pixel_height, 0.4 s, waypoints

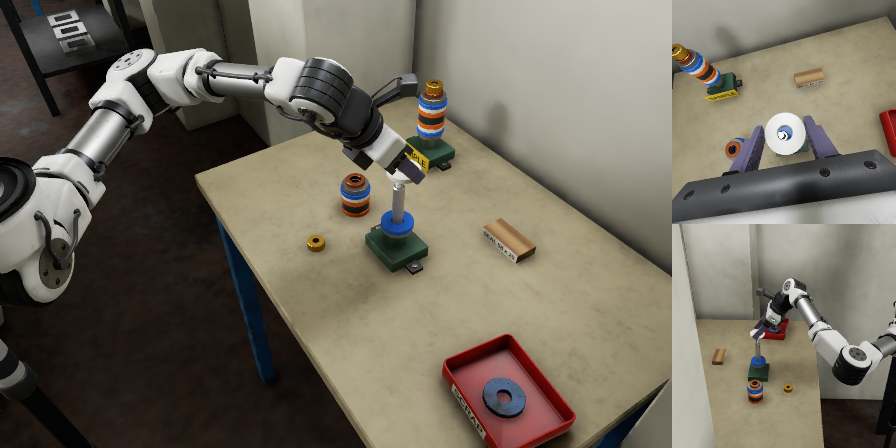R 86 514 665, 53 79 31, 51 0 -86, 54. Base. Camera 716, -3 69 72, 100 4 0

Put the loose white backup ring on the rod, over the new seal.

R399163199501500500490 B500500500
